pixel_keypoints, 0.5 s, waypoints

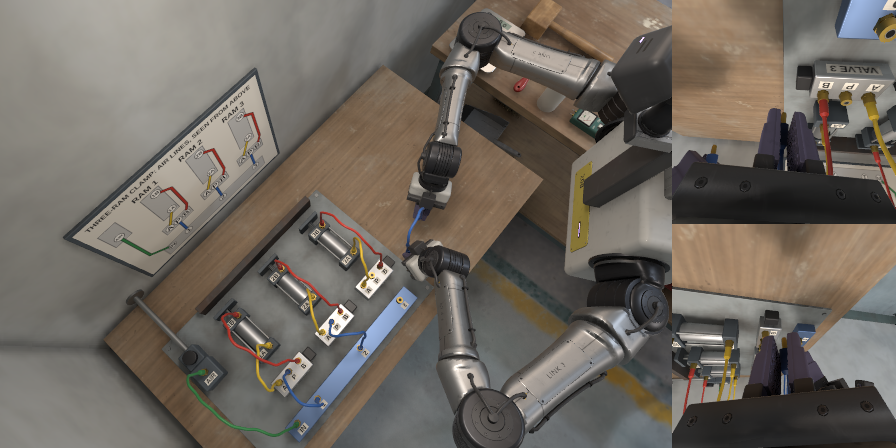R 219 -32 1069, -12 66 75, 96 27 -9, 11. L 196 85 1062, -25 -3 97, -78 59 -19, 11. Base. Camera 1170, 0 -31 -95

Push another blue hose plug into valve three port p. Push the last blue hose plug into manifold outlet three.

R619457494595510480603515480 L592589492563570489569563487 B500500500
